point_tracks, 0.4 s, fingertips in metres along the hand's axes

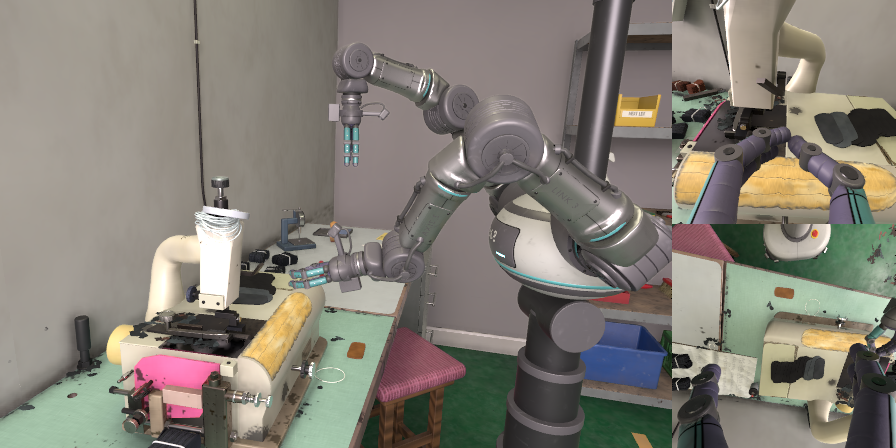R 26 -123 869, -2 97 22, 2 22 -97, 83, tips 0 -50 96, 8 49 97, -8 49 97. L -64 83 727, -95 21 23, 19 -21 96, 2, tips 0 8 96, 8 -1 94, -8 -8 96. Camera 466, 2 -97 -22
0: (350.8, 91.1, 0.842)
1: (347.5, 155.3, 0.919)
2: (350.3, 160.0, 0.818)
3 thumb: (0.000, -0.050, 0.096)
4 index: (0.008, 0.049, 0.097)
5 middle: (-0.008, 0.049, 0.097)
10: (368.2, 261.1, 0.699)
11: (296.2, 273.6, 0.737)
12: (292.4, 278.0, 0.716)
13 thumb: (0.000, 0.008, 0.096)
14 index: (0.008, -0.001, 0.094)
15 middle: (-0.008, -0.008, 0.096)

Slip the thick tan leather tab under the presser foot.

0: (350.7, 91.1, 0.842)
1: (347.4, 155.4, 0.919)
2: (350.3, 160.0, 0.818)
10: (396.0, 267.1, 0.771)
11: (332.6, 289.8, 0.811)
12: (329.1, 294.6, 0.778)
13 thumb: (0.000, 0.013, 0.096)
14 index: (0.008, -0.012, 0.097)
15 middle: (-0.008, -0.012, 0.096)
